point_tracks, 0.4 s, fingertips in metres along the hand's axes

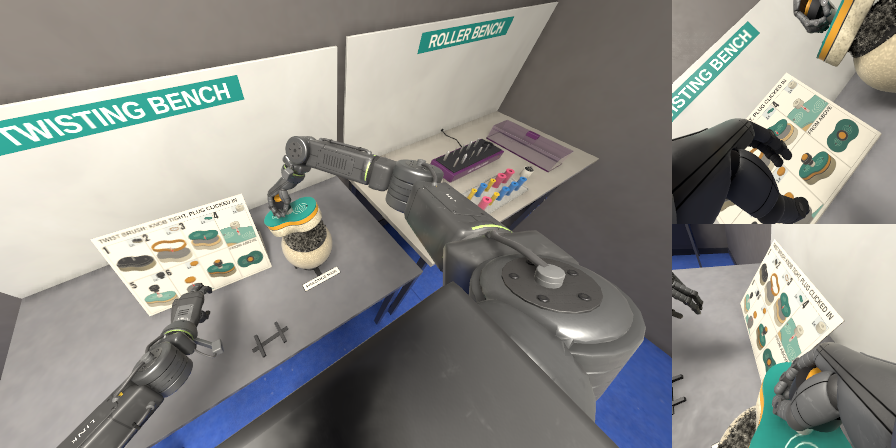R -158 -28 668, 12 92 37, -92 -4 39, 2, tips 13 39 101, 17 51 102, 4 55 103, -9 60 100, -23 65 92. L -344 208 595, -17 23 96, 16 96 -21, 41, tips 12 -12 104, 20 -66 106, 5 -67 105, -8 -34 55, -18 -33 50. Base. Head -31 52. Camera 790, 0 -61 -79
0: (273.3, 173.2, 0.624)
1: (285.1, 213.7, 0.664)
2: (279.0, 213.5, 0.673)
3 thumb: (0.013, 0.039, 0.101)
4 index: (0.017, 0.051, 0.102)
5 middle: (0.004, 0.055, 0.103)
6 ring: (-0.009, 0.060, 0.100)
7 little: (-0.023, 0.065, 0.092)
10: (184.2, 307.0, 0.481)
11: (206.2, 313.5, 0.589)
12: (205.3, 289.5, 0.602)
13 thumb: (0.012, -0.012, 0.104)
14 index: (0.020, -0.066, 0.106)
15 middle: (0.005, -0.067, 0.105)
16 ring: (-0.008, -0.034, 0.055)
17 little: (-0.018, -0.033, 0.050)
base: (0.000, 0.000, 0.000)
head: (-0.546, 0.907)

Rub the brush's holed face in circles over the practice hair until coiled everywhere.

0: (259.4, 180.5, 0.634)
1: (272.9, 219.4, 0.676)
2: (267.5, 219.4, 0.684)
3 thumb: (0.012, 0.060, 0.089)
4 index: (0.017, 0.051, 0.103)
5 middle: (0.004, 0.049, 0.101)
6 ring: (-0.008, 0.056, 0.099)
10: (183.7, 307.2, 0.480)
11: (205.8, 313.7, 0.589)
12: (204.9, 289.7, 0.602)
17 little: (-0.017, -0.033, 0.049)
head: (-0.545, 0.907)
